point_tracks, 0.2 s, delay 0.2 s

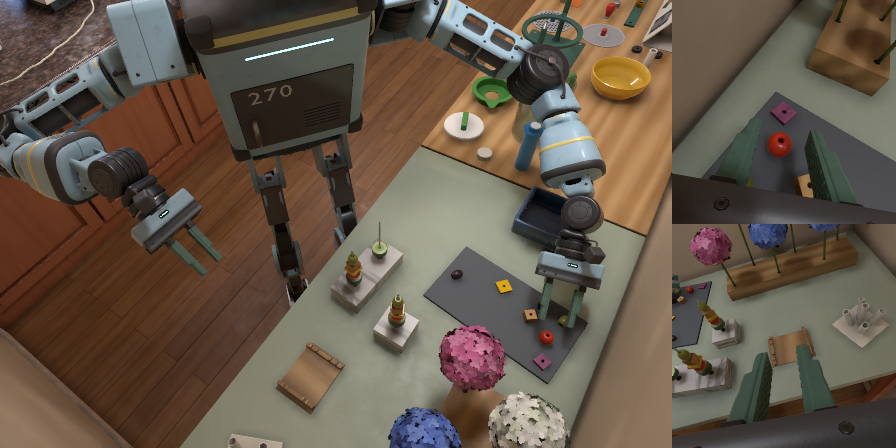R -219 66 819, 68 73 12, -63 65 -42, 24. L 434 184 943, -24 97 1, -94 -24 25, 41. Base. Camera 972, -7 -59 -80
0: (156.2, 210.5, 0.805)
1: (216.2, 253.0, 0.829)
2: (197.3, 270.6, 0.810)
10: (570.6, 257.5, 0.942)
11: (539.3, 312.2, 0.950)
12: (571.9, 321.1, 0.935)
base: (0.000, 0.000, 0.000)

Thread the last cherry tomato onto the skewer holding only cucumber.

0: (156.2, 210.5, 0.805)
1: (216.2, 253.0, 0.829)
2: (197.2, 270.6, 0.810)
10: (565.9, 266.2, 0.955)
11: (535.2, 320.1, 0.963)
12: (567.3, 328.9, 0.948)
